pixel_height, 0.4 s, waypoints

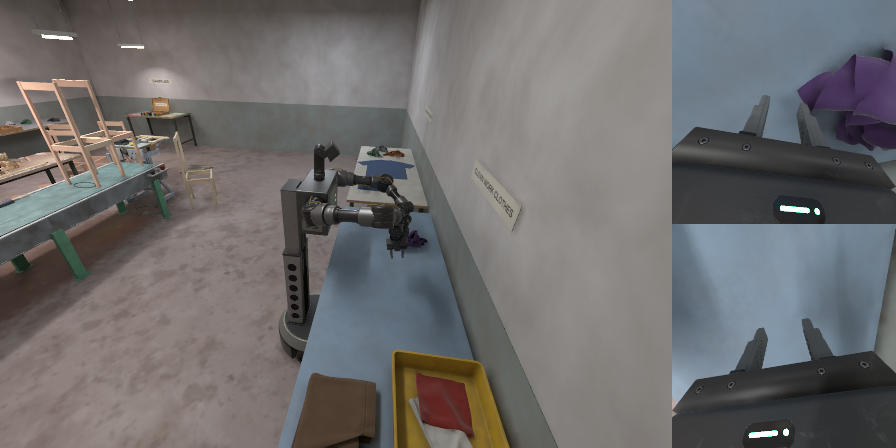R 374 971 1309, 18 98 12, 98 -17 -9, 49. L 474 1108 1634, 0 100 0, 69 0 72, 39. Base. Camera 1180, 1 50 86, 100 -2 0

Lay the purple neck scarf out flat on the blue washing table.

R396255209 L400247020500482499497 B500500500
